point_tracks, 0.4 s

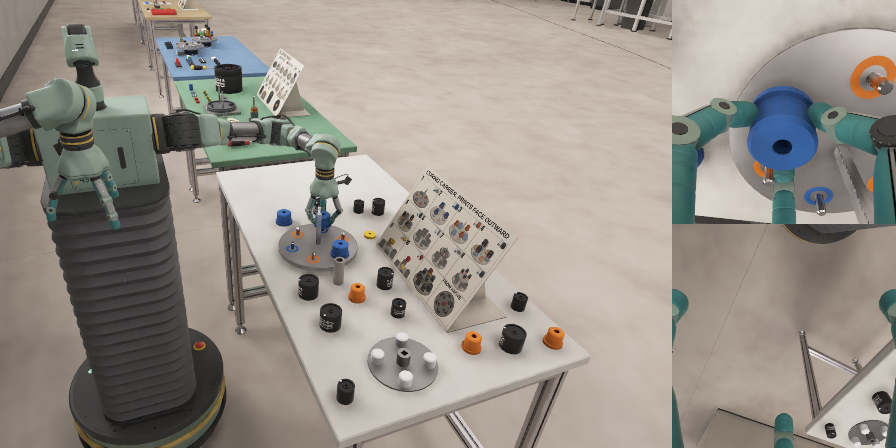R -524 -30 1054, -5 85 52, 93 -15 34, 142, tips 0 -82 147, 71 41 147, -71 41 147. L -42 -20 1581, -5 85 52, 89 27 -36, 42, tips 0 28 146, 26 -15 146, -25 -15 146. Base. Camera 866, 5 -86 -52
0: (80.8, 157.8, 0.992)
1: (50.8, 214.4, 1.026)
2: (132.9, 203.8, 1.082)
3: (0.000, -0.082, 0.147)
4: (0.071, 0.041, 0.147)
5: (-0.071, 0.041, 0.147)
10: (323.4, 183.8, 1.519)
11: (330.6, 219.5, 1.569)
12: (313.7, 214.4, 1.592)
13: (0.000, 0.028, 0.146)
14: (0.026, -0.015, 0.146)
15: (-0.025, -0.015, 0.146)
base: (0.000, 0.000, 0.000)

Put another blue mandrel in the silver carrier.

0: (80.9, 157.8, 0.992)
1: (50.8, 214.3, 1.027)
2: (132.9, 203.7, 1.082)
10: (323.0, 189.8, 1.529)
11: (328.7, 224.6, 1.582)
12: (314.7, 220.3, 1.601)
13: (0.000, 0.027, 0.145)
14: (0.024, -0.014, 0.145)
15: (-0.023, -0.013, 0.146)
